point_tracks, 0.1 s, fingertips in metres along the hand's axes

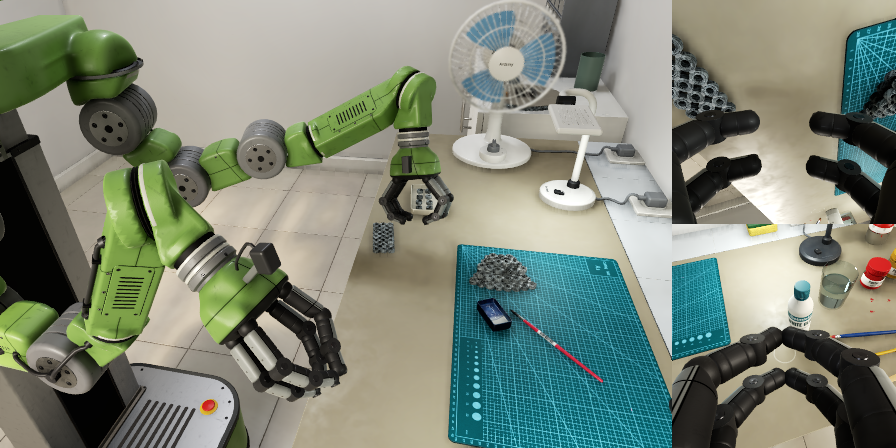R -15 155 491, 71 70 -1, -49 50 -71, 0, tips 18 -7 146, 18 6 146, -18 7 146, -18 -6 146. L 160 -1 941, 8 98 17, 87 2 -50, 33, tips 18 24 131, 18 -24 131, -18 -24 131, -18 25 130. Camera 589, -5 -84 -55
0: (237.2, 292.5, 0.492)
1: (325.7, 367.9, 0.498)
2: (315.6, 382.0, 0.484)
3 thumb: (0.018, -0.007, 0.146)
4 index: (0.018, 0.006, 0.146)
5 middle: (-0.018, 0.007, 0.146)
6 ring: (-0.018, -0.006, 0.146)
10: (413.6, 161.2, 0.921)
11: (429.6, 222.9, 0.928)
12: (404.0, 222.4, 0.954)
13 thumb: (0.018, 0.024, 0.131)
14 index: (0.018, -0.024, 0.131)
15 middle: (-0.018, -0.024, 0.131)
16 ring: (-0.018, 0.025, 0.130)

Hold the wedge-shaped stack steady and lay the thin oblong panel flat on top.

0: (237.1, 292.9, 0.492)
1: (325.7, 368.2, 0.498)
2: (315.6, 382.4, 0.484)
3 thumb: (0.018, -0.005, 0.145)
4 index: (0.018, 0.002, 0.144)
5 middle: (-0.018, 0.004, 0.144)
6 ring: (-0.018, -0.003, 0.144)
10: (404.2, 160.3, 0.937)
11: (418.9, 221.4, 0.941)
12: (392.6, 221.3, 0.960)
13 thumb: (0.018, 0.023, 0.131)
14 index: (0.018, -0.024, 0.130)
15 middle: (-0.018, -0.025, 0.131)
16 ring: (-0.018, 0.025, 0.131)
